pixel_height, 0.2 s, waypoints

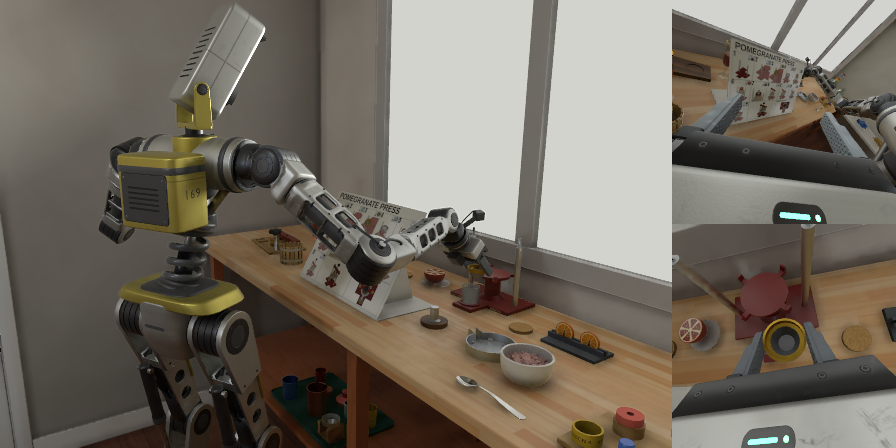R 379 426 1360, 57 71 42, 60 -1 -80, 54. L -294 205 1637, 94 22 -25, -16 -37 -92, 110. Base. Camera 551, 0 22 98, 100 0 0

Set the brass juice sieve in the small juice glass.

R471272104501492501494 L239171347 B500500500
